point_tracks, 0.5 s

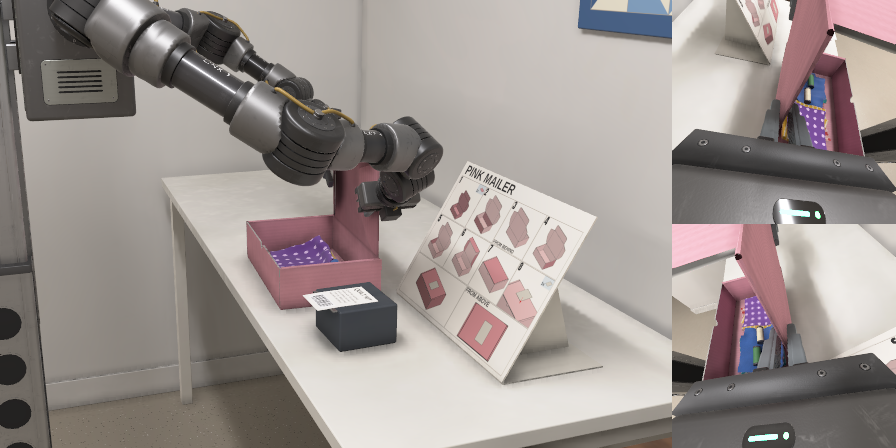R 73 -28 1665, -25 27 93, 96 -9 28, 11. L -3 -98 1898, 24 74 -62, -96 8 -28, 13. Base. Camera 1412, 1 -96 -29
0: (390.6, 190.5, 1.553)
1: (364.5, 209.7, 1.661)
2: (379.0, 208.4, 1.669)
10: (321.6, 143.0, 1.973)
11: (326.9, 180.0, 1.894)
12: (340.8, 179.1, 1.903)
base: (0.000, 0.000, 0.000)

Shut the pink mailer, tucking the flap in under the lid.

0: (387.3, 190.7, 1.552)
1: (362.9, 210.2, 1.660)
2: (377.3, 208.4, 1.668)
10: (319.2, 143.2, 1.971)
11: (325.6, 180.5, 1.893)
12: (339.4, 179.0, 1.902)
